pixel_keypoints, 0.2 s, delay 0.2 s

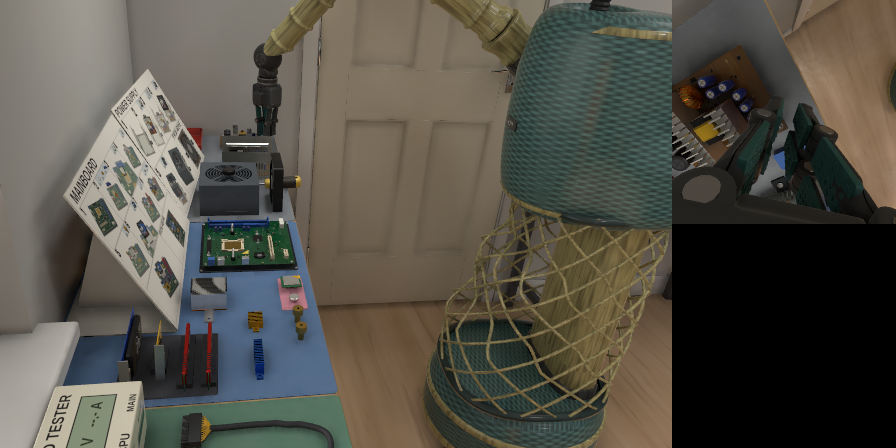R -226 -304 1829, -8 89 45, 81 32 -49, 14. Base. Camera 638, 7 -89 -45

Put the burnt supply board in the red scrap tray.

R435278469424332473443339466 B500500500
